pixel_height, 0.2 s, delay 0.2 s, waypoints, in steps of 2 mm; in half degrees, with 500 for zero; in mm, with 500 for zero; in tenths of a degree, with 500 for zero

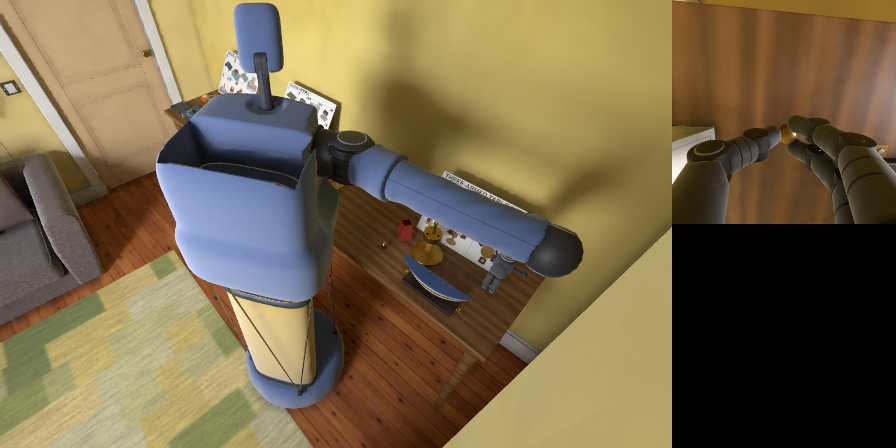R 630 1232 790, -3 100 -3, -70 -4 -71, 6, tips 0 -15 176, 15 13 178, -15 15 178. Base. Camera 2082, 0 74 68, 100 0 0

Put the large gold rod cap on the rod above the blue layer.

R491283428500500500494t500509496i500494497m500493498 B500500500
